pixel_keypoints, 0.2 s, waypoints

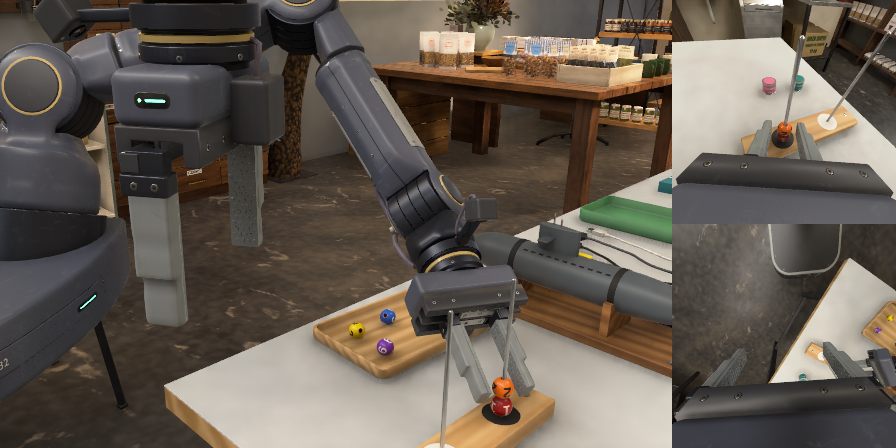R -77 22 407, 0 94 33, 23 -32 92, 110. L 155 150 619, 23 75 -62, -96 7 -28, 34. Camera 396, 0 -94 -33

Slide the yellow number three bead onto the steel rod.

R363257500 L612572518629726521679714521
